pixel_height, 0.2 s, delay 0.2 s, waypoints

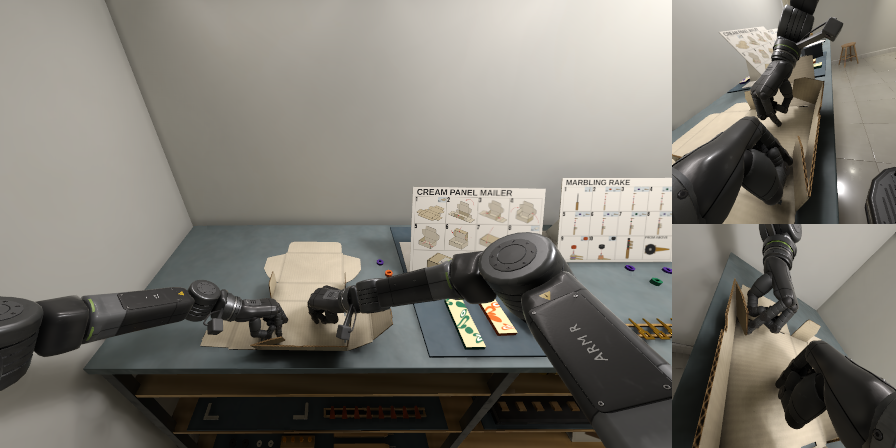R -51 636 438, -19 98 9, -87 -22 45, 0, tips 21 44 80, 17 47 123, 6 44 74, -10 40 66, -22 39 60. L -149 630 386, 36 91 -20, -82 20 -53, 0, tips 21 -44 80, 18 -45 124, 6 -43 74, -10 -40 66, -22 -39 60. Base. Head 0 35. Camera 651, 0 57 82, 100 0 0

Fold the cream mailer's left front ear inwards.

R317322003500502499500t500500500i497514504m500499500r500500500l500500500 L273325021510487484500t500500500i499495501m500500500r500500500l500500500 B500500500
